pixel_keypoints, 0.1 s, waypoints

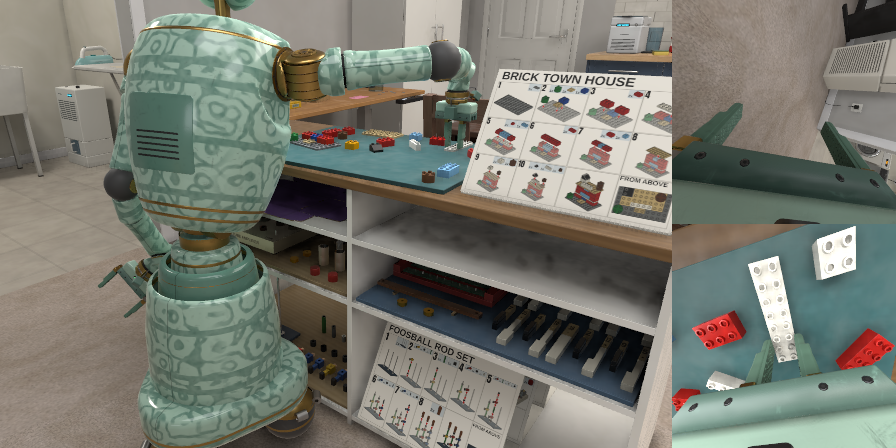R 351 -239 1556, 1 94 35, 78 21 -59, 29. L -679 231 1612, -75 65 12, -65 -76 -1, 110. Base. Camera 1148, -1 -93 -36

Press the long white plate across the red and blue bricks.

R619319500613379495620380506 L308573500 B500500500
